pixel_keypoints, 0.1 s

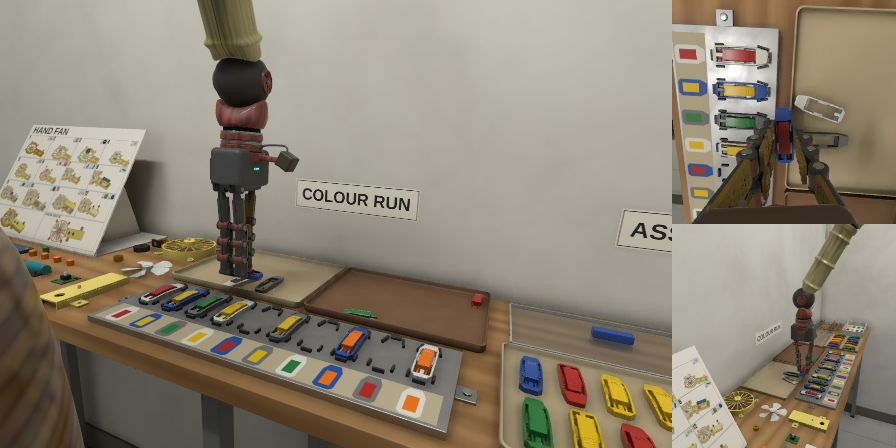R -156 60 617, -6 98 18, 31 -16 94, 22. Base. Camera 267, 4 -97 -22

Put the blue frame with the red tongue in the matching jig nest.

R411446461400564471418559446
